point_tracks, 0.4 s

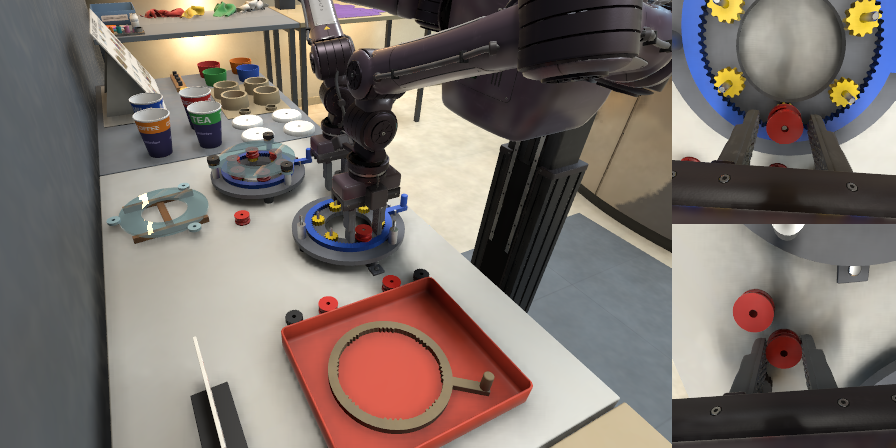R 1 -98 988, -1 81 59, -90 25 -35, 31. L 51 13 770, -1 81 59, 90 -25 36, 46. Base. Camera 519, 1 -81 -59
0: (335.9, 134.6, 0.918)
1: (345.0, 179.5, 0.997)
2: (325.7, 184.0, 0.980)
10: (366.1, 173.2, 0.699)
11: (377.9, 225.7, 0.782)
12: (346.7, 234.8, 0.758)
base: (0.000, 0.000, 0.000)

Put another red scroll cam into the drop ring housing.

0: (336.0, 123.6, 0.902)
1: (342.4, 170.7, 0.980)
2: (328.5, 173.9, 0.967)
10: (366.5, 157.3, 0.679)
11: (378.5, 213.0, 0.761)
12: (346.5, 221.9, 0.738)
